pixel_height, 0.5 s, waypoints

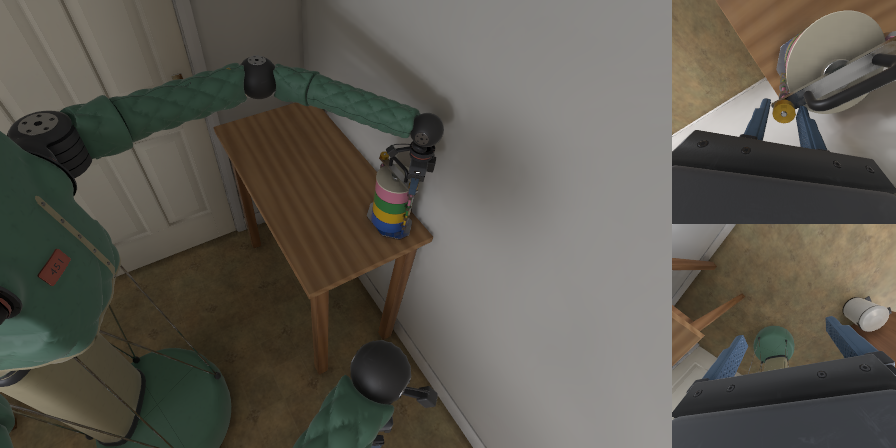R 76 804 204, 0 100 0, 6 0 -100, 110. L 253 879 865, 0 100 0, 25 0 97, 37. Base. Camera 1129, 1 78 63, 100 -2 0

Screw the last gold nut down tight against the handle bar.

R367409326500500500500 L414180270500418499500 B500500500
